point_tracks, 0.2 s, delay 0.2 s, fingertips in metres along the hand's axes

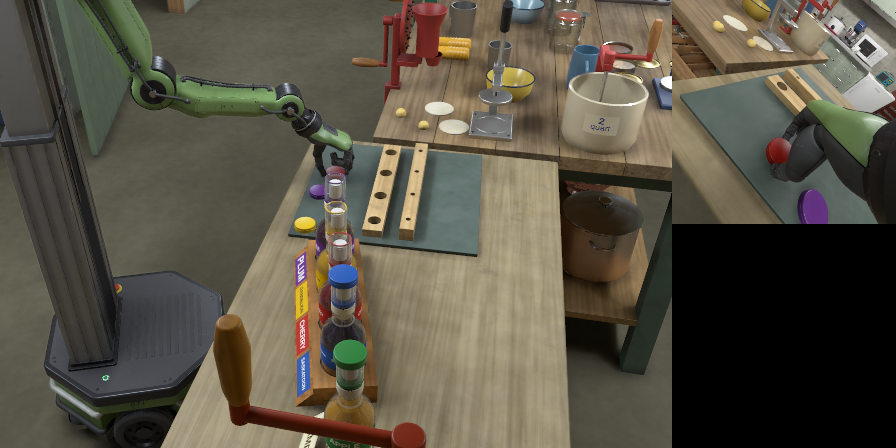R -2 -127 1724, 1 81 59, 99 -9 12, 25, tips 15 20 124, 15 75 125, 6 44 70, -10 40 62. Base. Camera 941, -1 -81 -59
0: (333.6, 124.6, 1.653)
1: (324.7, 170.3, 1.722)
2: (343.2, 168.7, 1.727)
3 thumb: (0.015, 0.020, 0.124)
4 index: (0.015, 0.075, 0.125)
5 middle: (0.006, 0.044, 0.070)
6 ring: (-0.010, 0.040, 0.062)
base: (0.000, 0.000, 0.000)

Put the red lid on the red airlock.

0: (333.5, 108.5, 1.601)
1: (327.4, 155.7, 1.671)
2: (340.3, 155.1, 1.673)
3 thumb: (0.016, 0.033, 0.122)
4 index: (0.016, 0.060, 0.122)
5 middle: (0.006, 0.044, 0.065)
6 ring: (-0.010, 0.041, 0.058)
